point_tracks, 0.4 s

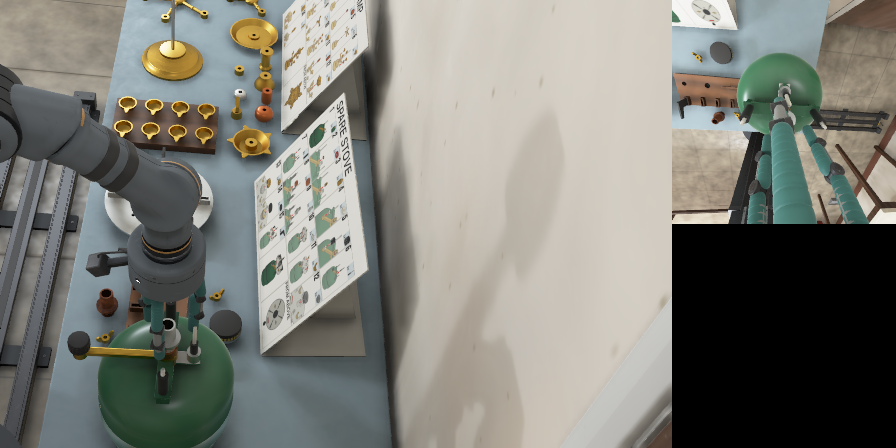R -244 152 1302, -14 63 76, 76 56 -33, 60. Camera 1391, 15 -64 -76
0: (166.2, 279.4, 1.210)
1: (147.4, 311.5, 1.315)
2: (185.8, 344.8, 1.288)

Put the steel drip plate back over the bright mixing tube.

0: (166.5, 258.6, 1.181)
1: (147.4, 293.0, 1.285)
2: (186.4, 327.0, 1.258)
